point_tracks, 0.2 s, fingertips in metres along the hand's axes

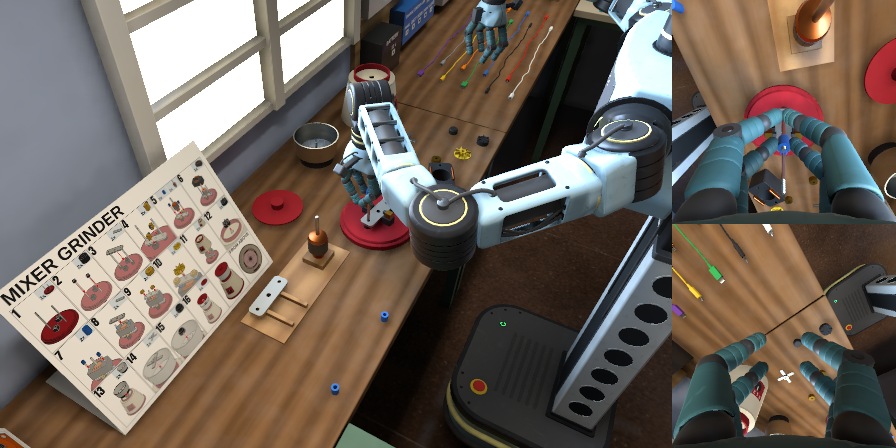R 384 -449 1322, 0 71 70, 44 63 -64, 36, tips 19 -26 131, 19 26 131, -19 26 131, -19 -26 131. L 59 -59 1037, 0 71 70, -77 -45 45, 0, tips 18 4 131, 19 -9 130, -19 -13 131, -19 13 131. Base. Camera 815, 0 -71 -70
0: (491.3, 5.1, 1.238)
1: (474.9, 47.3, 1.340)
2: (488.3, 56.0, 1.304)
3 thumb: (0.019, -0.026, 0.131)
4 index: (0.019, 0.026, 0.131)
5 middle: (-0.019, 0.026, 0.131)
6 ring: (-0.019, -0.026, 0.131)
10: (365.8, 146.4, 0.953)
11: (359.6, 192.1, 1.042)
12: (367.4, 196.2, 1.033)
13 thumb: (0.018, 0.004, 0.131)
14 index: (0.019, -0.009, 0.130)
15 middle: (-0.019, -0.013, 0.131)
16 ring: (-0.019, 0.013, 0.131)
base: (0.000, 0.000, 0.000)

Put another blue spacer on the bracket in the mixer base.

0: (491.2, 5.1, 1.238)
1: (474.9, 47.3, 1.340)
2: (488.2, 56.0, 1.304)
10: (365.9, 148.8, 0.957)
11: (359.7, 194.1, 1.046)
12: (367.4, 198.2, 1.037)
13 thumb: (0.018, 0.002, 0.130)
14 index: (0.019, -0.005, 0.129)
15 middle: (-0.019, -0.007, 0.129)
16 ring: (-0.019, 0.007, 0.129)
